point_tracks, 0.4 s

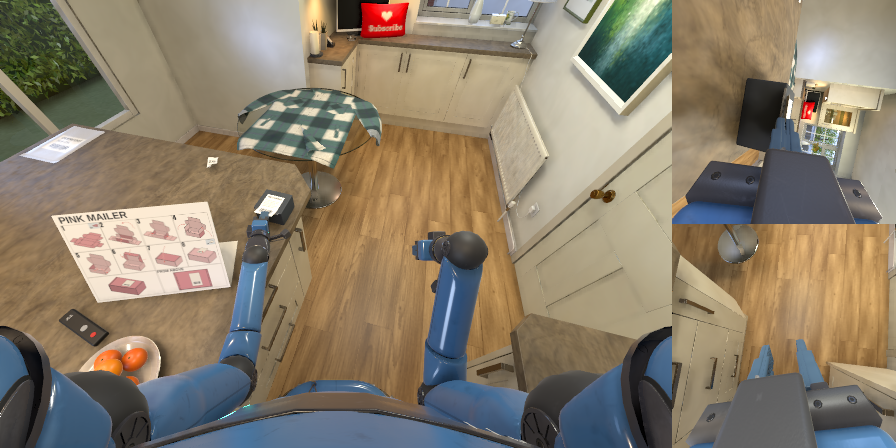R 251 76 691, 0 11 99, 100 0 0, 35. L -268 -33 906, -11 -60 79, 8 -80 -60, 0. Base. Head 0 52. Camera 1686, 0 -62 -78
0: (440.5, 249.3, 0.572)
1: (412.7, 249.4, 0.691)
2: (431.8, 249.4, 0.691)
10: (259.6, 234.8, 0.811)
11: (263.6, 212.1, 0.900)
12: (264.2, 216.5, 0.912)
base: (0.000, 0.000, 0.000)
head: (0.001, 0.900)

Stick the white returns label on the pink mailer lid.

0: (440.5, 249.3, 0.572)
1: (412.7, 249.4, 0.691)
2: (431.9, 249.4, 0.691)
10: (259.0, 233.8, 0.806)
11: (263.1, 211.1, 0.895)
12: (263.6, 215.5, 0.907)
